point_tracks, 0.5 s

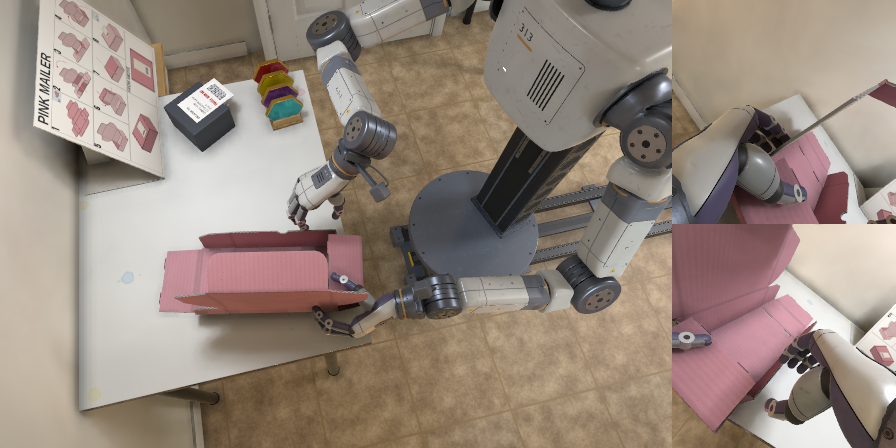R -33 -10 933, 1 52 86, -95 28 -16, 52, tips 15 14 125, 21 79 125, 4 81 125, -13 80 122, -27 82 109. L -21 147 896, -86 -39 31, 47 -86 21, 57, tips 14 0 124, 20 -72 126, 6 -72 125, -13 -75 121, -28 -95 107. Camera 1761, -2 -40 -92
0: (316.1, 183.4, 0.830)
1: (335.5, 213.2, 0.938)
2: (302.2, 223.2, 0.927)
3: (0.015, 0.014, 0.125)
4: (0.021, 0.079, 0.125)
5: (0.004, 0.081, 0.125)
6: (-0.013, 0.080, 0.122)
7: (-0.027, 0.082, 0.109)
10: (379.3, 326.6, 0.858)
11: (333.7, 280.8, 0.904)
12: (315.2, 315.9, 0.888)
13: (0.014, 0.000, 0.124)
14: (0.020, -0.072, 0.126)
15: (0.006, -0.072, 0.125)
16: (-0.013, -0.075, 0.121)
17: (-0.028, -0.095, 0.107)

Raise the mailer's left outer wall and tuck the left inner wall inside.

0: (287.3, 187.2, 0.827)
1: (302.3, 205.7, 0.947)
2: (283.8, 232.1, 0.919)
4: (0.021, 0.080, 0.126)
5: (0.004, 0.080, 0.126)
7: (-0.028, 0.082, 0.109)
10: (379.2, 326.8, 0.862)
11: (334.2, 280.6, 0.909)
12: (315.0, 317.0, 0.892)
13: (0.017, 0.000, 0.124)
14: (0.022, -0.077, 0.124)
15: (0.003, -0.074, 0.126)
